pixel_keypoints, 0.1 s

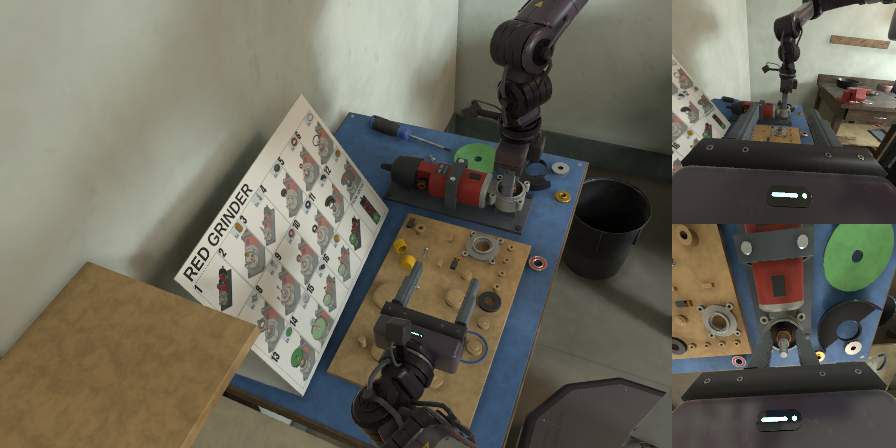R 325 -77 1107, 12 65 75, 43 -71 55, 33. L 150 78 823, 43 -71 55, 89 26 -37, 70. Base. Camera 898, -12 -65 -75

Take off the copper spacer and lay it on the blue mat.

R678363500670442509673431492 L574689500 B500500500
